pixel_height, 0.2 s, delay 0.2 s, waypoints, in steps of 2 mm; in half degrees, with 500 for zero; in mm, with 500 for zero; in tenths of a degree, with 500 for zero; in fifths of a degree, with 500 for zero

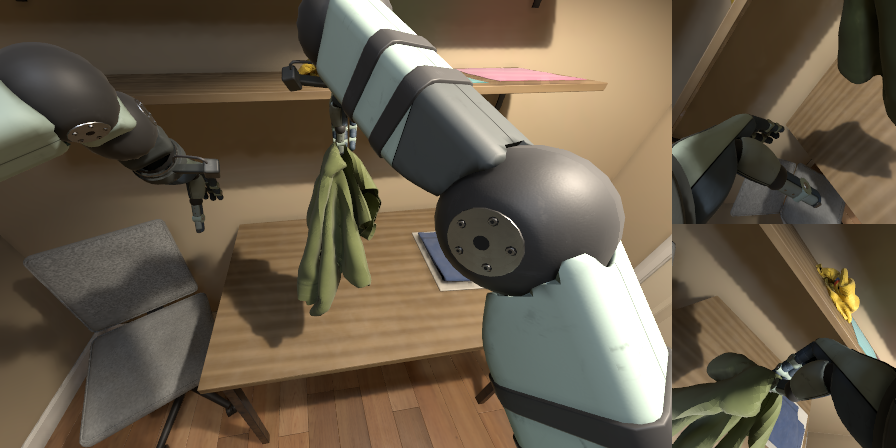R 7 171 453, 0 100 0, -8 0 100, 0, tips 13 29 105, 18 43 106, 4 40 106, -10 38 103. L -229 258 370, 0 100 0, 8 0 -100, 81, tips 13 10 103, 18 -89 104, 3 -89 105, -11 -90 102. Base. Head -5 38. Camera 1514, 0 62 79, 100 0 0

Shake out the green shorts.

R339145671500499500500t504536480i497478489m500490494r500500500 L208209628 B501500500
